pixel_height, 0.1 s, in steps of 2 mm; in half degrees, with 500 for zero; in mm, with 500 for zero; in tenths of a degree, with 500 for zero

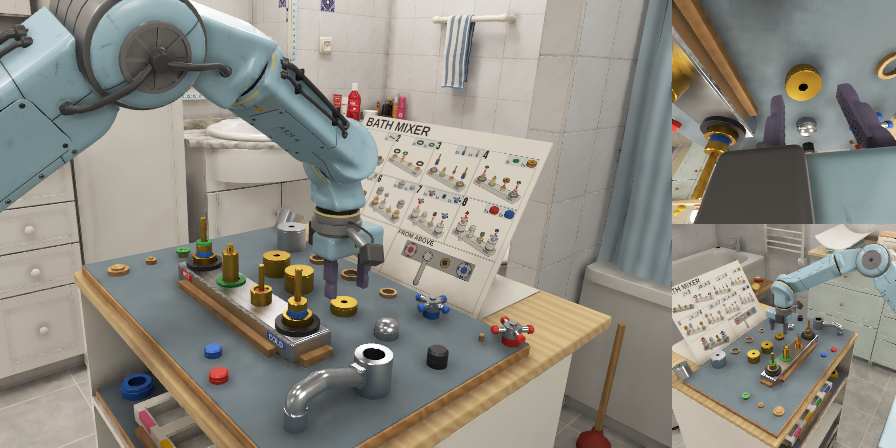R 10 318 690, 0 100 0, 75 0 67, 52. Base. Camera 1179, 1 30 95, 100 -4 0

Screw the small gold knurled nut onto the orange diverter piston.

R333291428500500500500 B500500500
